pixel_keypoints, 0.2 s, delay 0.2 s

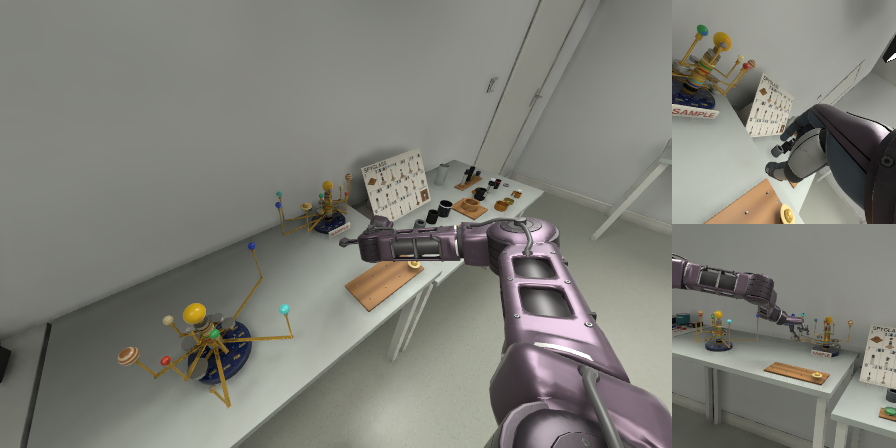R 125 31 719, 15 40 91, 27 -90 35, 22, tips 13 15 104, 13 63 105, 5 37 62, -8 34 56, -18 33 50. Base. Camera 638, 0 -78 -63

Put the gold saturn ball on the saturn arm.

R570517513568537519571523507t500500500m500500500r500500500l500500500
